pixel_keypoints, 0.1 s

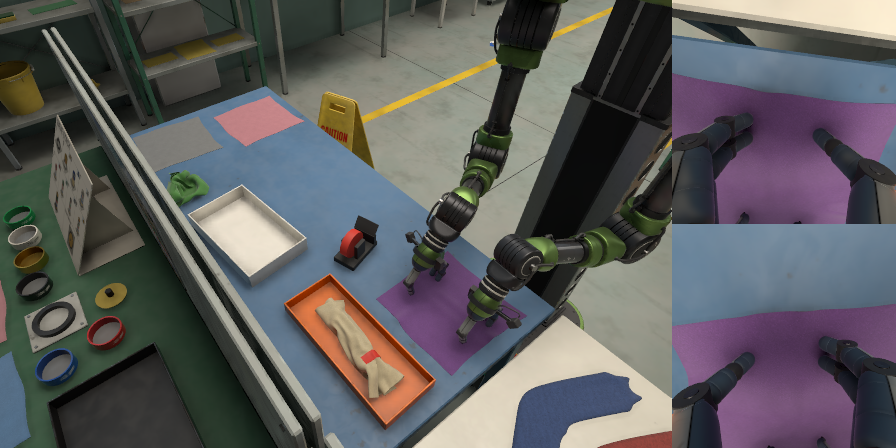R 233 157 1127, 3 69 72, 81 -44 38, 69, tips 0 -41 146, 12 46 147, -12 45 147. L 338 255 1027, 3 69 72, -79 46 -41, 65, tips 0 41 145, 12 -41 146, -12 -42 147. Base. Camera 944, -3 -69 -72

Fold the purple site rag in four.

R591544502572600501598574503t500499500i500499500m500501500 L647614502624671500649639503t500501500i500496501m500497500 B500500500
